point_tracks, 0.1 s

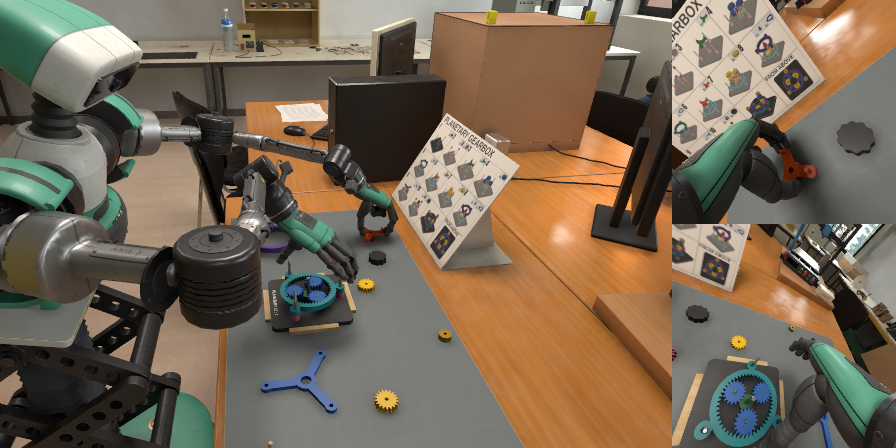R -38 88 921, -1 85 53, 97 14 -21, 96, tips 15 -28 114, 21 121 114, 4 122 116, -13 122 112, -28 114 95. L 105 17 1223, -2 87 49, -99 6 -13, 48, tips 15 -12 125, 24 -76 126, 6 -75 125, -10 -40 66, -22 -39 60. Base. Camera 1377, 2 -87 -49
0: (314.7, 215.3, 0.858)
1: (288.0, 262.7, 0.933)
2: (344.2, 272.0, 0.909)
3: (0.015, -0.028, 0.114)
4: (0.021, 0.121, 0.114)
5: (0.004, 0.122, 0.116)
6: (-0.013, 0.122, 0.112)
7: (-0.028, 0.114, 0.095)
10: (377.6, 188.0, 1.164)
11: (362.2, 230.2, 1.218)
12: (387.4, 228.7, 1.227)
13: (0.015, -0.012, 0.125)
14: (0.024, -0.076, 0.126)
15: (0.006, -0.075, 0.125)
16: (-0.010, -0.040, 0.066)
17: (-0.022, -0.039, 0.060)
base: (0.000, 0.000, 0.000)

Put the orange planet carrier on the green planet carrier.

0: (328.3, 227.8, 0.817)
1: (297.3, 280.1, 0.882)
2: (358.5, 283.3, 0.877)
6: (-0.012, 0.122, 0.112)
7: (-0.029, 0.118, 0.091)
10: (377.9, 188.1, 1.163)
11: (365.8, 230.1, 1.218)
12: (384.4, 229.0, 1.225)
13: (0.015, -0.014, 0.124)
14: (0.024, -0.070, 0.126)
15: (0.006, -0.070, 0.125)
17: (-0.022, -0.039, 0.059)
